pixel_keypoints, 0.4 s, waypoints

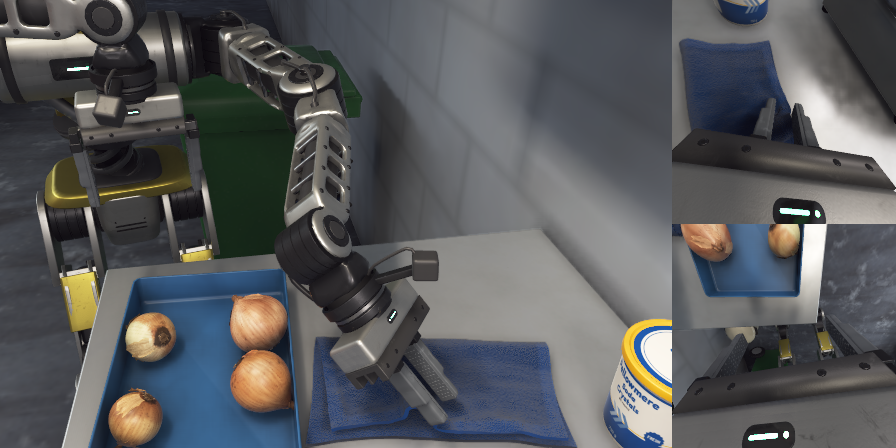R -235 -46 678, -2 83 55, -93 18 -31, 110. L 107 184 571, 62 78 11, -47 48 -74, 24. Camera 1390, 2 -83 -55

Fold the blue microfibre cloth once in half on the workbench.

R292304500 L512586482566753484597692486
